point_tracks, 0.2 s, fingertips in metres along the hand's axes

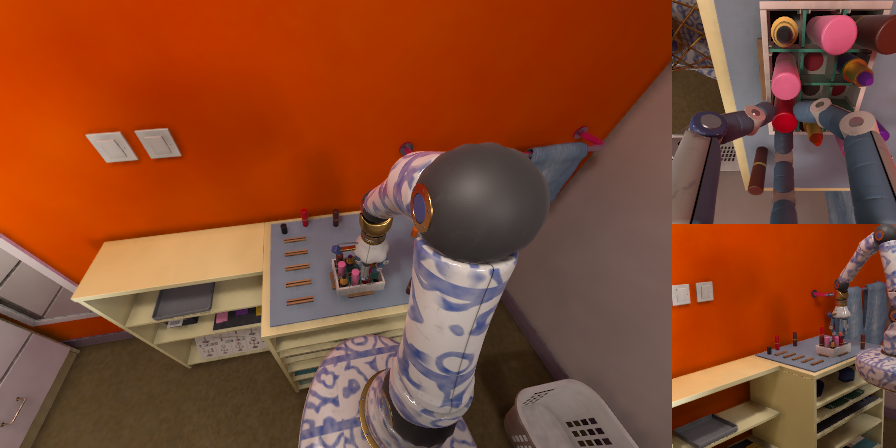R 90 133 711, 0 69 73, 35 -68 64, 18, tips 0 -17 146, 16 9 146, -14 8 147. Base. Camera 1551, 0 -68 -73
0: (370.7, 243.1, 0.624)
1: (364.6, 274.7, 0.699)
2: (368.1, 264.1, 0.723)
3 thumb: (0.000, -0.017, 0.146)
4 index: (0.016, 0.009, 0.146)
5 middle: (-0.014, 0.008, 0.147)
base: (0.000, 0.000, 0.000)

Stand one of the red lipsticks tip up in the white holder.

0: (370.9, 243.3, 0.625)
1: (365.4, 272.9, 0.704)
2: (367.6, 266.1, 0.720)
3 thumb: (0.000, -0.016, 0.146)
4 index: (0.015, 0.008, 0.146)
5 middle: (-0.013, 0.007, 0.146)
